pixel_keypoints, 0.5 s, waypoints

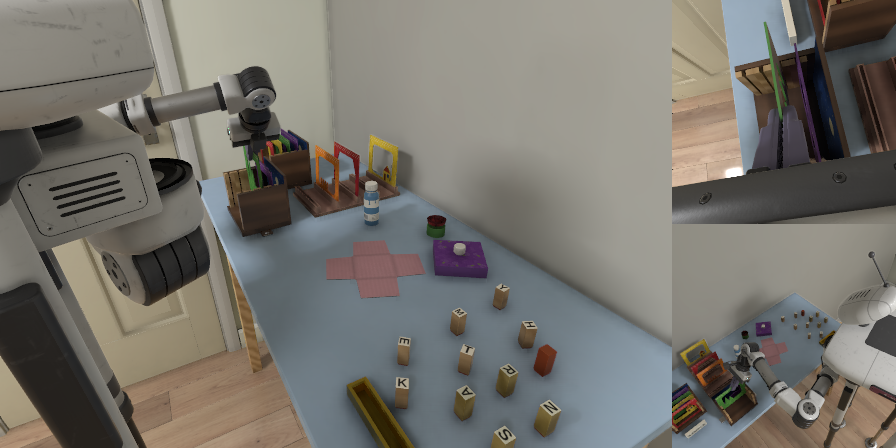R -210 -174 977, -23 44 87, 90 -25 36, 2. Base. Camera 491, -5 -87 -48

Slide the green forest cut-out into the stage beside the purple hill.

R421378525416421524421420521 B500500500
